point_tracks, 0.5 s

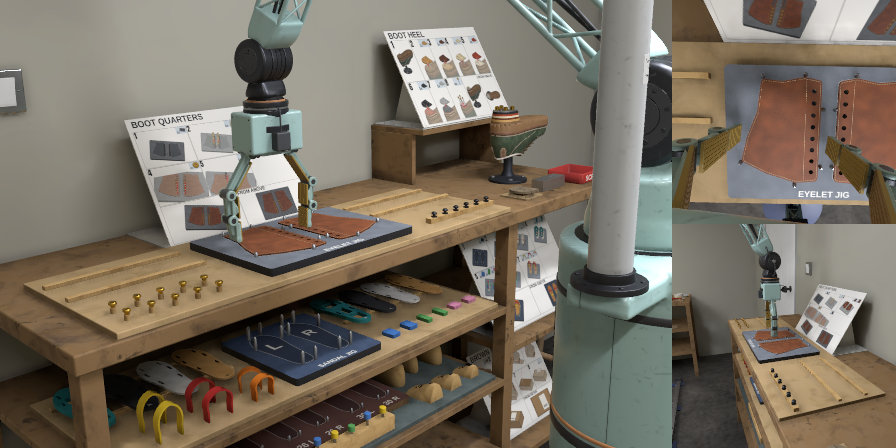R -132 11 1603, 2 97 26, 80 -17 58, 154. Camera 477, -2 -97 -26
0: (267.8, 170.5, 1.572)
1: (233.3, 236.2, 1.552)
2: (305.3, 220.9, 1.653)

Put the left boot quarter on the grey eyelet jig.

0: (267.8, 169.0, 1.570)
1: (242.0, 232.9, 1.562)
2: (297.5, 221.2, 1.640)
